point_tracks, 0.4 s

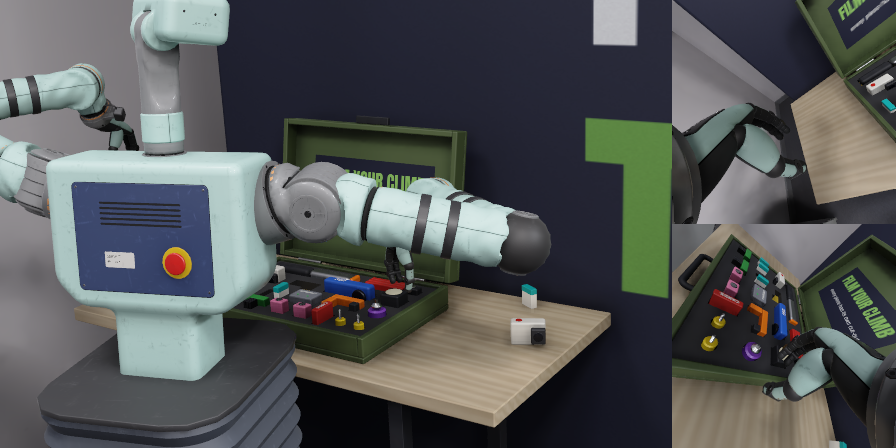R 120 105 1942, 5 95 30, -40 -25 88, 38, tips 13 14 105, 18 65 105, 4 65 105. L -423 -116 2119, 6 96 28, -33 29 -90, 44, tips 13 -11 105, 18 -68 106, 3 -68 106. Base. Camera 780, -6 -96 -29
0: (398.5, 217.9, 1.906)
1: (407.9, 285.4, 1.916)
2: (393.4, 275.8, 1.968)
3: (0.013, 0.014, 0.105)
4: (0.018, 0.065, 0.105)
5: (0.004, 0.065, 0.105)
10: (115.9, 105.4, 2.085)
11: (115.0, 168.7, 2.090)
12: (131.3, 161.0, 2.148)
13: (0.013, -0.011, 0.105)
14: (0.018, -0.068, 0.106)
15: (0.003, -0.068, 0.106)
base: (0.000, 0.000, 0.000)

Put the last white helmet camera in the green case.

0: (453.5, 224.5, 1.887)
1: (459.7, 293.2, 1.895)
2: (451.6, 282.2, 1.951)
4: (0.018, 0.064, 0.105)
10: (115.8, 105.4, 2.084)
11: (114.8, 168.7, 2.090)
12: (131.2, 160.9, 2.148)
14: (0.018, -0.067, 0.106)
15: (0.004, -0.067, 0.106)
